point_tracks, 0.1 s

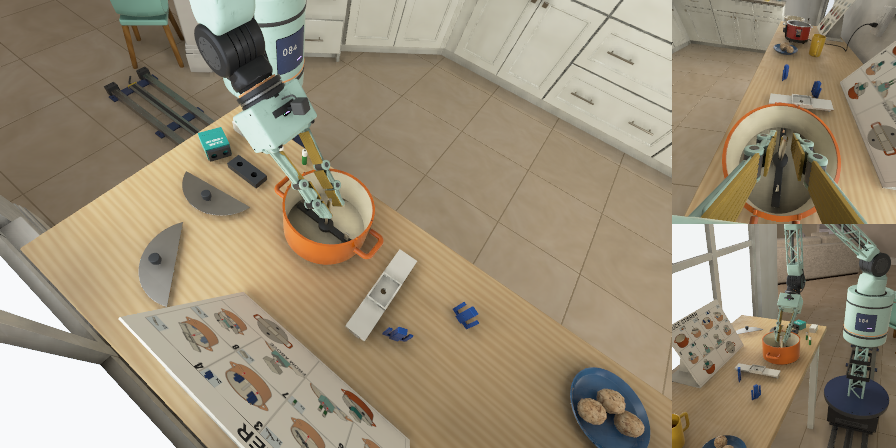R -17 -46 690, 47 76 45, -62 65 -45, 30. Base. Camera 1539, 12 -49 -86
0: (297.7, 153.5, 0.637)
1: (334.1, 194.4, 0.701)
2: (319.5, 208.7, 0.679)
base: (0.000, 0.000, 0.000)

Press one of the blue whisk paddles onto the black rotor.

0: (297.7, 153.4, 0.637)
1: (334.1, 194.3, 0.701)
2: (319.4, 208.6, 0.679)
